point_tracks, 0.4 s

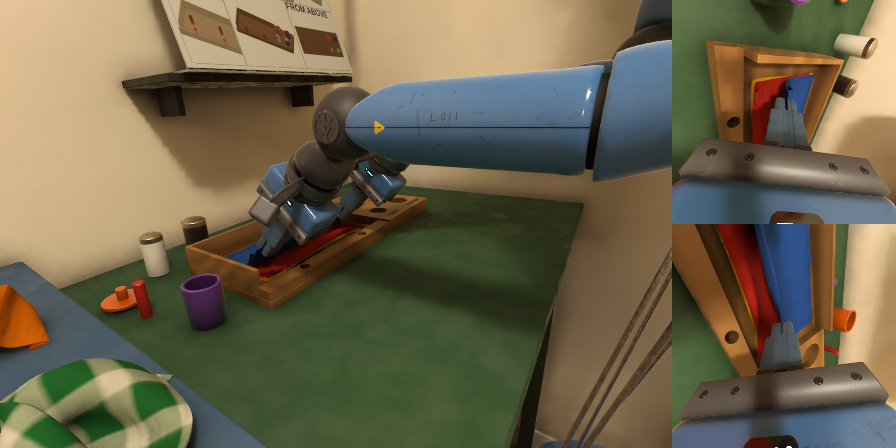R 16 -26 653, -49 60 64, -63 -75 21, 2. L -95 29 517, -48 60 64, -63 -74 22, 2. Base. Camera 249, -6 -94 -33
0: (380.8, 163.0, 0.576)
1: (347.3, 213.4, 0.651)
2: (339.8, 204.6, 0.655)
10: (304.9, 188.2, 0.441)
11: (264.9, 237.1, 0.520)
12: (273.8, 248.6, 0.515)
base: (0.000, 0.000, 0.000)

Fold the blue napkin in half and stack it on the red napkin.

0: (388.6, 169.7, 0.571)
1: (353.8, 219.6, 0.646)
2: (346.3, 210.9, 0.650)
10: (314.6, 197.8, 0.435)
11: (272.7, 245.8, 0.514)
12: (281.6, 257.3, 0.509)
